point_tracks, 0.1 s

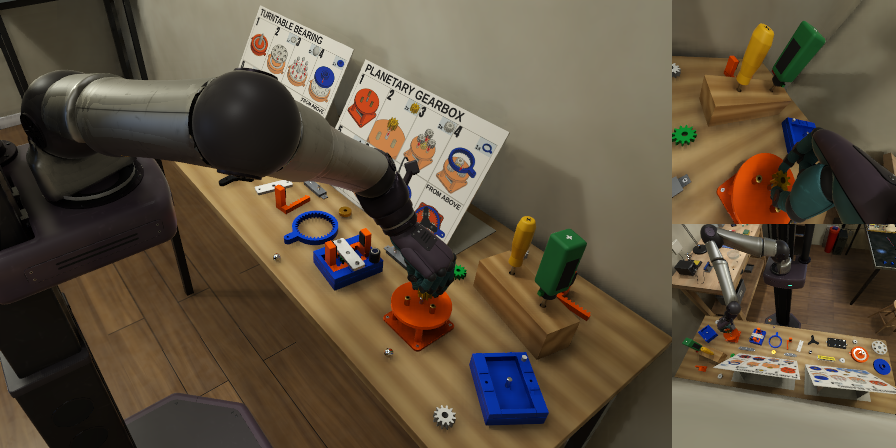R 157 109 910, 0 77 64, 85 34 -40, 9, tips 14 30 124, 15 63 125, 6 45 62, -10 43 56, -22 42 51. Base. Camera 762, 0 -77 -64
0: (434.6, 233.9, 0.833)
1: (418.2, 283.1, 0.916)
2: (433.8, 289.6, 0.904)
3: (0.014, 0.030, 0.124)
4: (0.015, 0.063, 0.125)
5: (0.006, 0.045, 0.062)
6: (-0.010, 0.043, 0.056)
7: (-0.022, 0.042, 0.051)
base: (0.000, 0.000, 0.000)

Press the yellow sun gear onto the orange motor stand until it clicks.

0: (431.7, 235.4, 0.838)
1: (418.0, 285.2, 0.919)
2: (428.6, 289.6, 0.911)
3: (0.014, 0.037, 0.122)
4: (0.017, 0.056, 0.123)
7: (-0.022, 0.042, 0.050)
